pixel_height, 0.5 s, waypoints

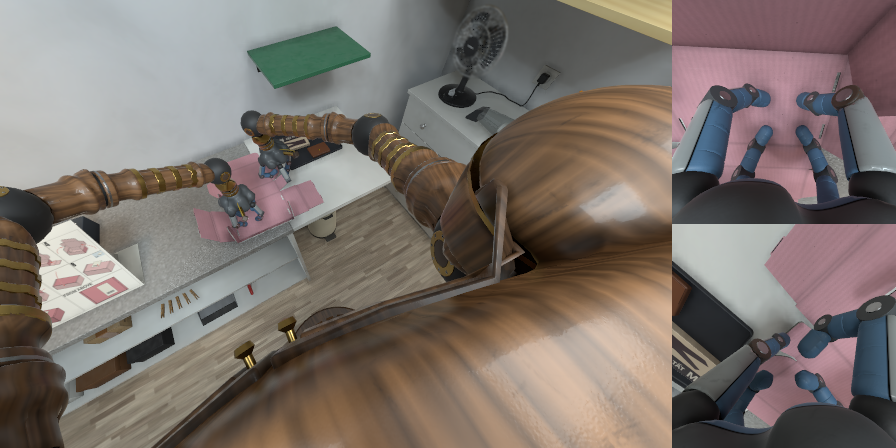R -229 787 681, 18 98 9, -87 20 -46, 16, tips 0 -1 179, 34 0 132, 0 34 132, -34 0 132. L -373 826 479, 0 100 1, -25 1 -97, 56, tips 0 37 179, 39 1 179, 0 -39 179, -39 1 179. Base. Camera 847, 0 88 47, 100 0 0

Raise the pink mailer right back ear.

R290172048489500520496t500503499i500500500m500500500r500500500 L248217010499500500501t500502501i497498501m499501501r502500500 B500500501
